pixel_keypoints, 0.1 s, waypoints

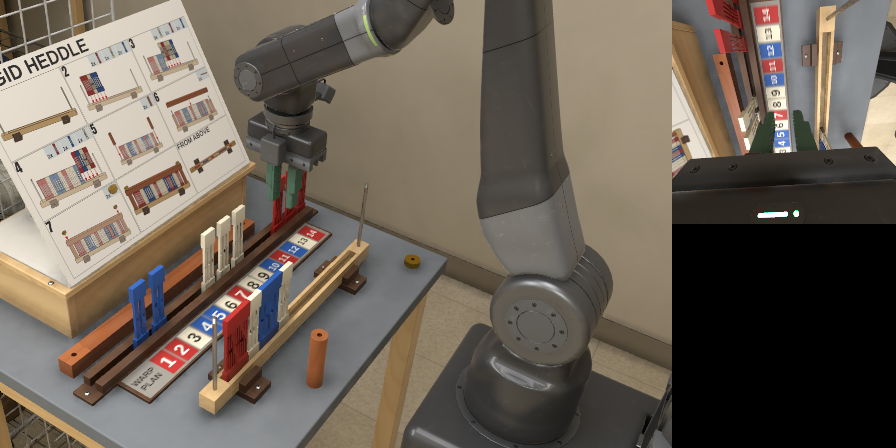R -81 -43 1146, -9 81 57, 86 36 -37, 22. Base. Camera 801, 9 -81 -58

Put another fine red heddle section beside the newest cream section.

R449329540434424538456437538 B500500500
